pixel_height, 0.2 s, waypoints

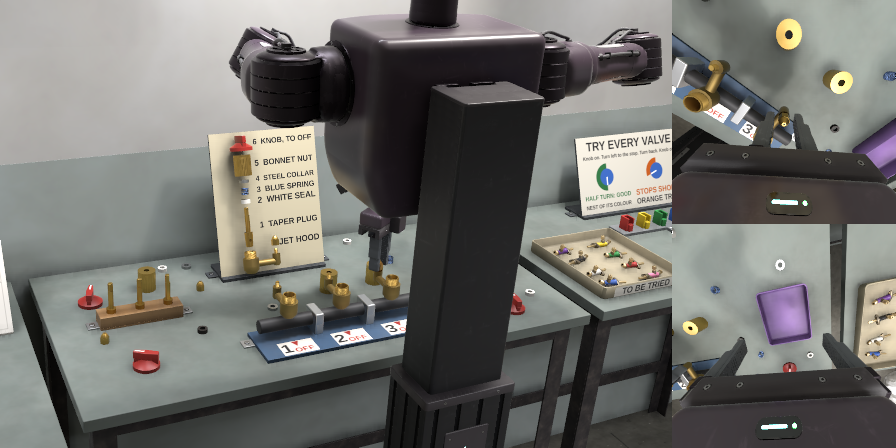R 357 722 1855, 0 100 0, 94 0 34, 110. L 136 797 1668, 0 100 0, 50 0 87, 27. Base. Camera 896, 2 40 92, 100 -6 0

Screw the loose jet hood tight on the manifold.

R478198174 L377261098500447500500 B500500500
